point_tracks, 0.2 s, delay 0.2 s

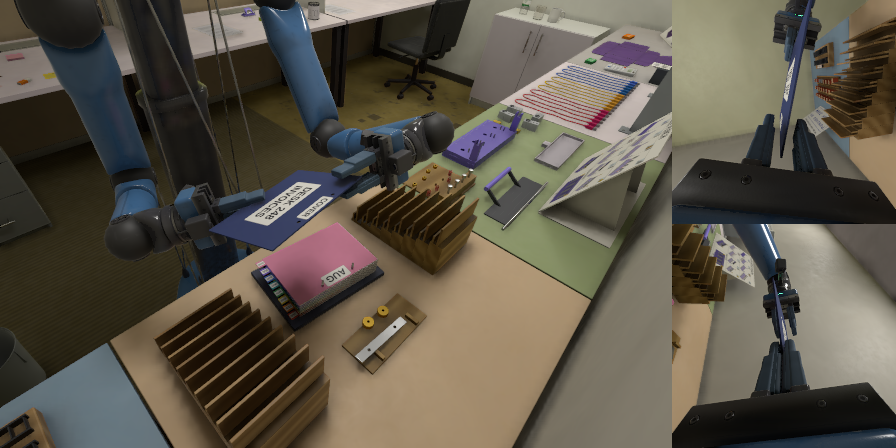R -129 -39 599, 96 -28 1, -24 -83 -51, 6. L 14 -68 582, -77 47 -43, 23 84 50, 26. Base. Camera 656, 5 -73 -68
0: (189.3, 219.7, 0.597)
1: (260.8, 206.1, 0.606)
2: (255.5, 192.8, 0.593)
10: (394.8, 152.9, 0.633)
11: (346.4, 193.5, 0.593)
12: (340.3, 168.1, 0.570)
base: (0.000, 0.000, 0.000)

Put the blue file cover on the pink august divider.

0: (188.7, 219.4, 0.600)
1: (259.3, 204.3, 0.607)
2: (255.2, 194.1, 0.597)
10: (417.8, 142.1, 0.643)
11: (371.7, 181.2, 0.603)
12: (366.7, 155.8, 0.580)
